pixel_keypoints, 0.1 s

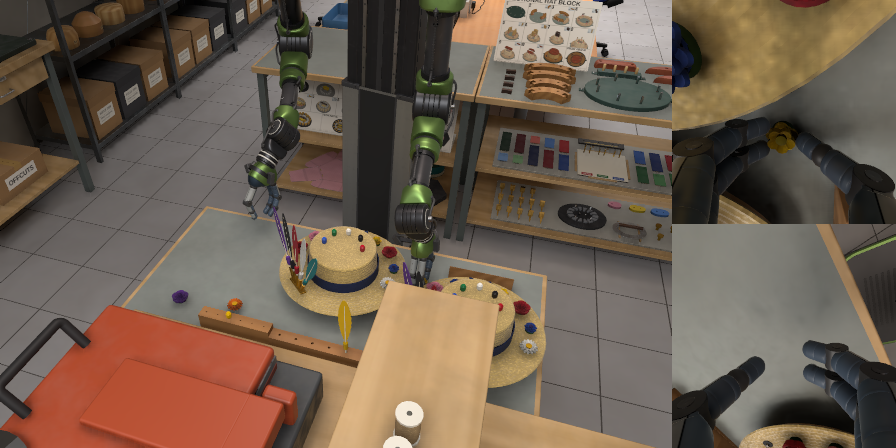R -217 -34 1638, -8 91 42, 70 -24 67, 33, tips 0 -26 146, 12 25 147, -12 24 146. L 236 149 1517, 6 87 50, 51 -45 73, 22, tips 0 19 146, 12 -20 146, -12 -20 147. Base. Camera 1086, -1 -78 -62

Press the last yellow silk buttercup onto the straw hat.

R426423500417484498433477502t500500500i500500500m500500500 L586524500588577496583585504t500490496i500507498m500507498 B500500500
